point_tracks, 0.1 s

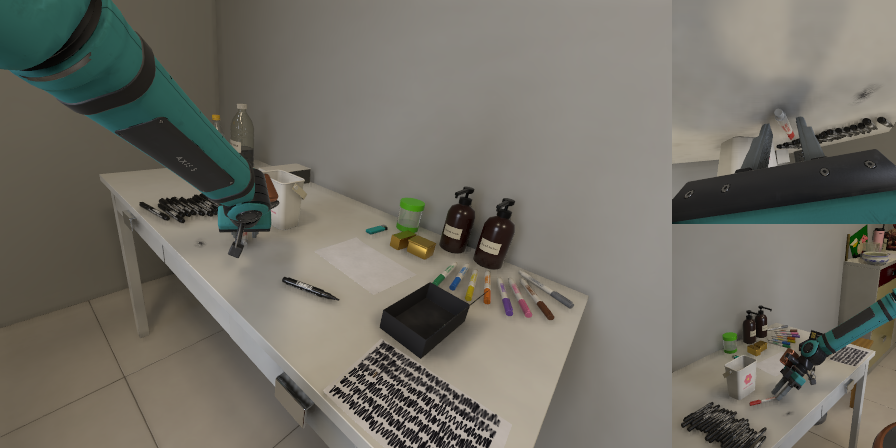R -228 23 789, -26 35 90, -96 1 -28, 34. Camera 387, 11 -91 -40
0: (244.1, 214.2, 0.681)
1: (255.2, 231.8, 0.797)
2: (232.7, 232.3, 0.781)

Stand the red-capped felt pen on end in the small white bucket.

0: (243.9, 217.3, 0.684)
1: (254.9, 234.4, 0.799)
2: (232.6, 234.9, 0.784)
